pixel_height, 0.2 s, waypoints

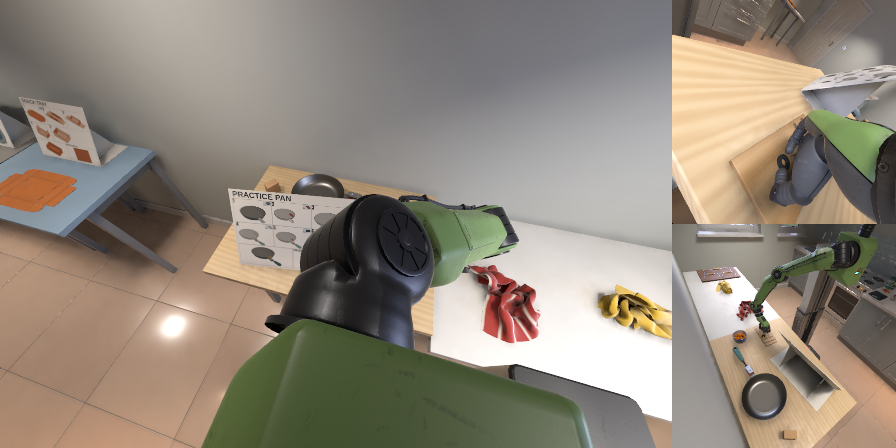R 285 802 360, -4 98 19, -99 -2 -12, 13, tips 17 27 106, 18 67 107, 7 43 74, -10 40 66. Base. Head -74 56. Camera 806, 0 83 56, 100 0 0

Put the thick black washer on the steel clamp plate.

R409264005500500500498t500500500i500496501m500500500r500500500 B500500500
